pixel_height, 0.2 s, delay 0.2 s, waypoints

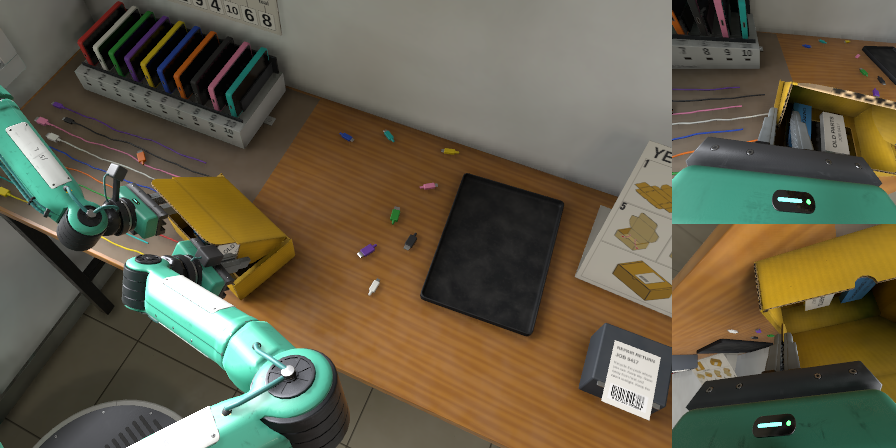R -214 937 485, 55 65 52, -66 -4 75, 2. L -348 941 629, 61 52 60, 72 -3 -70, 20. Base. Camera 1044, -3 86 51, 100 4 0

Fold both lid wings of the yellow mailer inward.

R240260106500500500498 L164197128499512509508 B500500500
